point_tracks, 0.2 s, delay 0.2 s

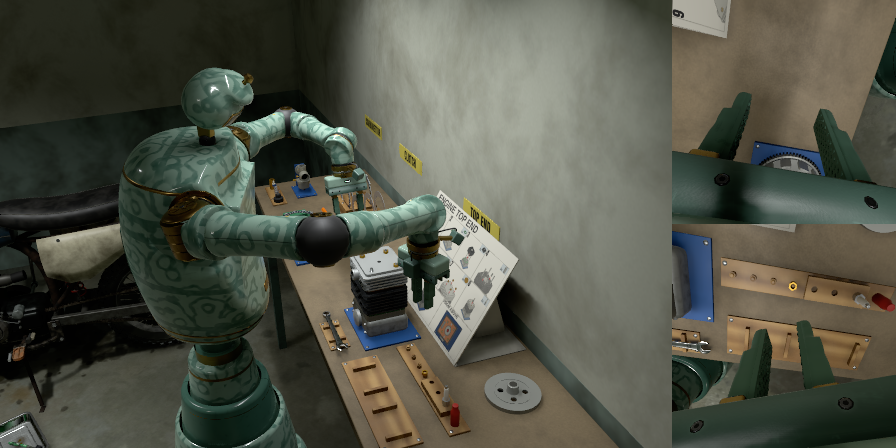R 191 167 1353, 6 89 45, 62 32 -72, 23. L 39 -22 1758, 12 96 26, -96 18 -20, 56. Base. Camera 976, -6 -89 -45
0: (422.2, 251.4, 1.298)
1: (415.0, 294.8, 1.368)
2: (429.2, 302.9, 1.337)
10: (343.6, 174.2, 1.726)
11: (336.0, 217.6, 1.750)
12: (361.4, 212.9, 1.765)
base: (0.000, 0.000, 0.000)

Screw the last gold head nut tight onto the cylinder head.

0: (424.4, 295.9, 1.332)
1: (414.4, 339.3, 1.392)
2: (433.7, 341.8, 1.380)
10: (343.7, 174.2, 1.726)
11: (336.0, 217.7, 1.750)
12: (361.4, 213.0, 1.765)
